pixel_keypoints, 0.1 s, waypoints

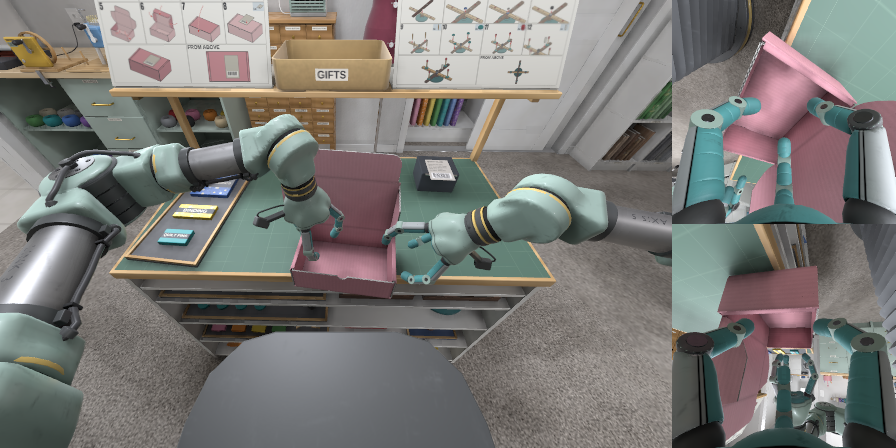R 140 60 519, -58 34 74, -66 33 -67, 75, tips 0 -46 146, 39 23 146, -40 23 147. L -41 35 559, 14 64 76, -80 -38 47, 60, tips 0 38 147, 33 -19 146, -33 -19 146. Base. Head 0 46. Camera 544, 0 -69 -72

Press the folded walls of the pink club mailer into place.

R575524433562553447523582472t500496500i504502500m495502500 L425464479433511486461534476t500504500i505498500m497498500 B500500500 E500500
